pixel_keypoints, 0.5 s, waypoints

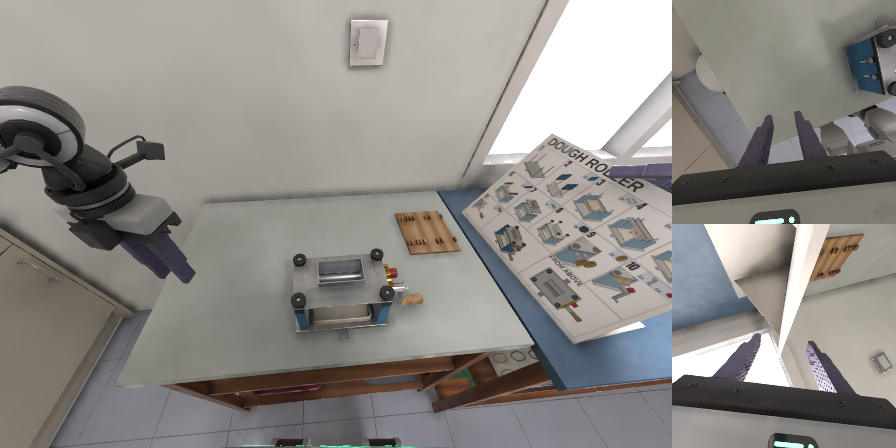R 603 -94 468, -43 -19 88, -86 -23 -47, 78. L -290 87 403, 0 70 72, 98 14 -14, 37. Base. Head 0 46. Camera 526, 0 -70 -72

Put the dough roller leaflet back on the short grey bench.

R877441522786448516774427518 L295502500 B500500500 E499500
